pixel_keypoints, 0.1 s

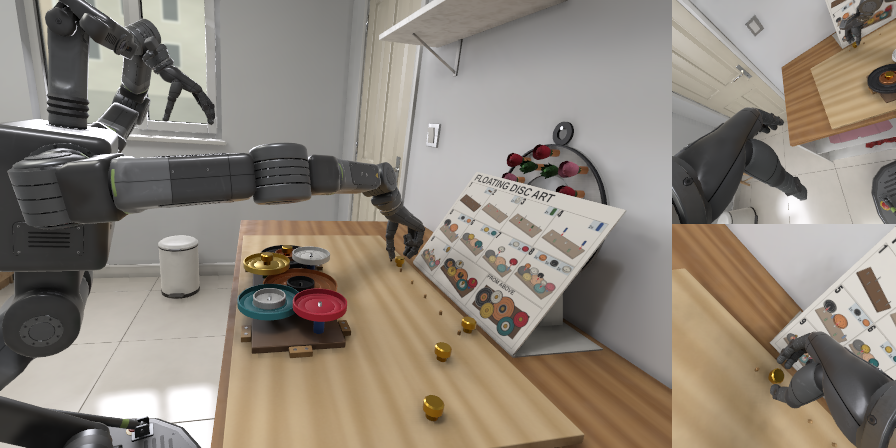R 168 76 946, -7 96 27, 90 -5 43, 33, tips 15 23 125, 24 71 125, 6 71 125, -10 40 66, -22 39 60. L -414 -297 1020, -7 96 27, -89 7 -46, 96, tips 15 12 123, 21 -106 124, 4 -106 125, -13 -107 122, -28 -104 102. Base. Camera 372, 7 -96 -27

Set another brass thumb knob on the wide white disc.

R568482503552549501572546505t500500500i500500500m500500500r500500500l500500500 L351274500 B500500500
